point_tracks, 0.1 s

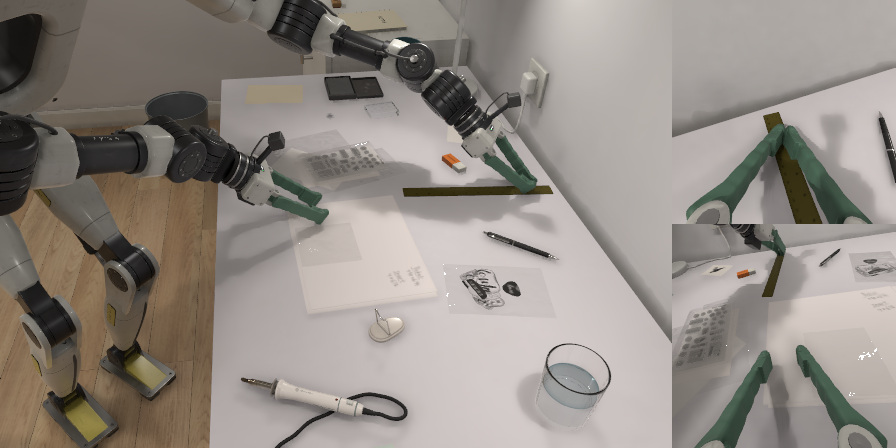R -40 -33 1128, 76 35 54, 26 61 -75, 38. L 391 -82 1194, 70 69 16, -41 58 -71, 0. Camera 708, 0 -78 -63
0: (262.8, 181.8, 1.063)
1: (310.9, 197.1, 1.150)
2: (318.0, 214.9, 1.106)
10: (487.8, 140.8, 1.175)
11: (525.6, 185.5, 1.187)
12: (527.4, 180.3, 1.201)

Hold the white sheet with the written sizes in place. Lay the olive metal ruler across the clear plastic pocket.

0: (263.4, 187.5, 1.054)
1: (311.8, 202.7, 1.141)
2: (318.9, 220.8, 1.097)
10: (483.1, 134.9, 1.199)
11: (520.2, 178.5, 1.213)
12: (521.7, 173.5, 1.228)
